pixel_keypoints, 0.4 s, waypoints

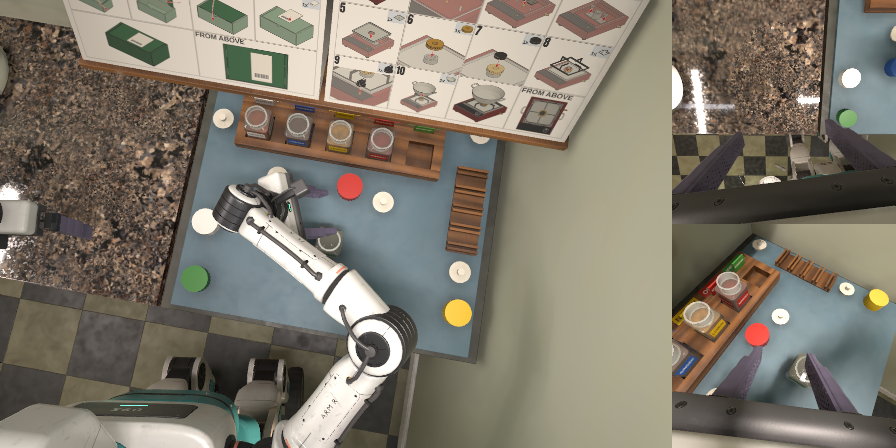R -23 -22 1017, 51 1 86, 22 96 -14, 68. L -506 12 884, -1 15 99, 100 2 0, 128. Base. Camera 1158, 1 -15 -99

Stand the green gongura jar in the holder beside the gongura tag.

R439496515479484510472548510 L167493500 B500500500
